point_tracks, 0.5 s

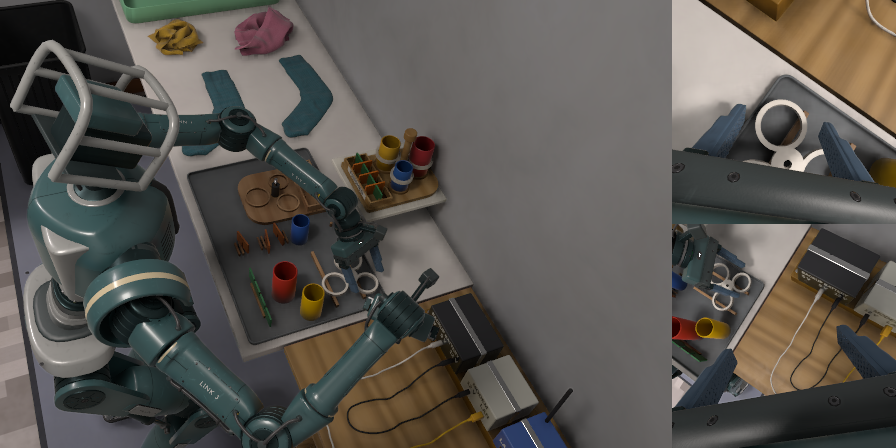R 124 185 1274, 9 18 98, 91 38 -16, 110. L 74 129 1612, 30 85 44, -69 51 -51, 81. Base. Camera 1369, 11 -62 -78
0: (399.9, 316.1, 1.156)
1: (368.5, 305.5, 1.284)
2: (431.3, 332.8, 1.264)
10: (351.3, 234.7, 1.560)
11: (351.6, 287.7, 1.586)
12: (379.3, 264.9, 1.638)
base: (0.000, 0.000, 0.000)

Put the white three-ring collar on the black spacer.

0: (399.8, 316.1, 1.156)
1: (368.5, 305.5, 1.284)
2: (431.2, 332.8, 1.264)
10: (350.5, 238.1, 1.570)
11: (350.8, 290.8, 1.597)
12: (378.4, 268.0, 1.648)
